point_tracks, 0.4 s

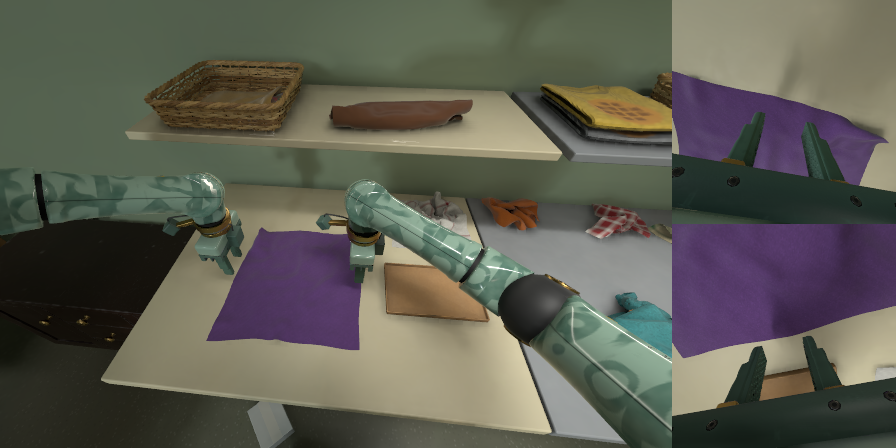R 55 107 621, 0 70 72, 9 -71 69, 42. L -249 89 633, 0 69 72, 10 -72 69, 42. Base. Head 6 46. Camera 1404, 0 -70 -72
0: (362.1, 234.3, 0.535)
1: (358.1, 279.4, 0.600)
2: (358.8, 257.6, 0.642)
10: (215.3, 226.0, 0.546)
11: (236.4, 250.0, 0.654)
12: (226.8, 271.0, 0.612)
base: (0.000, 0.000, 0.000)
head: (0.101, 0.800)

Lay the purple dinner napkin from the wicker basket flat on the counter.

0: (360.1, 244.4, 0.560)
1: (356.4, 286.6, 0.624)
2: (357.2, 265.2, 0.667)
10: (221.0, 235.7, 0.575)
11: (240.2, 257.2, 0.683)
12: (231.4, 277.7, 0.641)
